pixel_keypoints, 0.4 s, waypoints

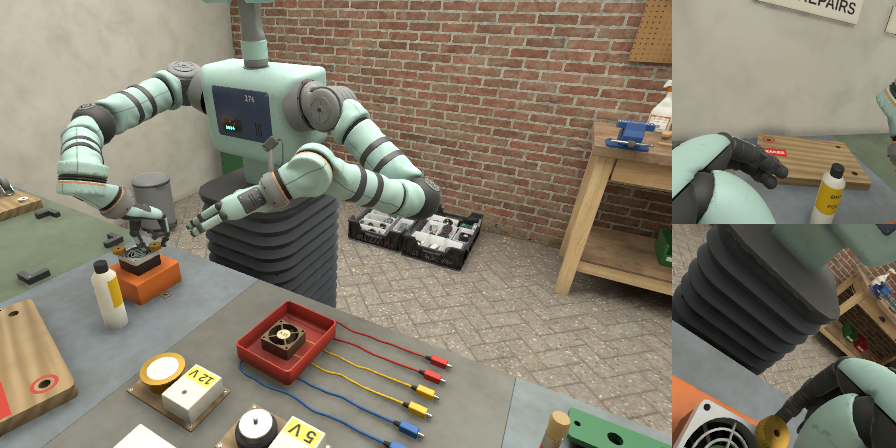R -390 45 867, -2 89 45, 73 -29 61, 12, tips 13 23 104, 13 60 105, 6 37 62. L -222 -10 725, -72 32 61, 49 -39 78, 73, tips 13 4 105, 18 -82 106, 4 -82 105. Base. Camera 544, 3 -89 -45

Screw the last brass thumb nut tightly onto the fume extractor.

R308453500313531507324529493t501514495i502482496m500500496 L416455499t500500500i500499500m500500500
